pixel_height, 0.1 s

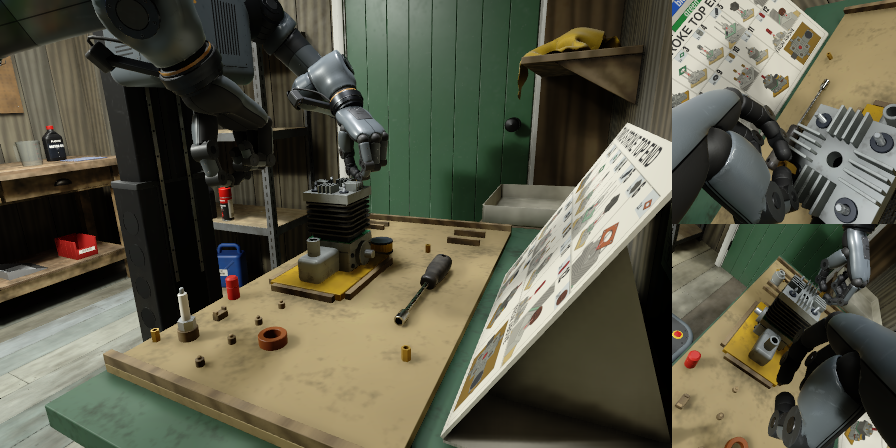R -131 85 512, 0 100 0, 49 0 87, 0, tips 17 34 107, 25 58 109, 6 44 75, -13 40 67. L 39 124 749, 0 100 1, -53 -1 85, 0, tips 17 -36 107, 25 -57 109, 6 -44 69, -13 -40 61. Base. Camera 301, -1 26 96, 100 5 0

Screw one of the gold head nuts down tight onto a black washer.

R235186216t500500500i500500499m500501500r500500499 L360180177500558501500t501493497i499506496m500500498r500500498 B500500500
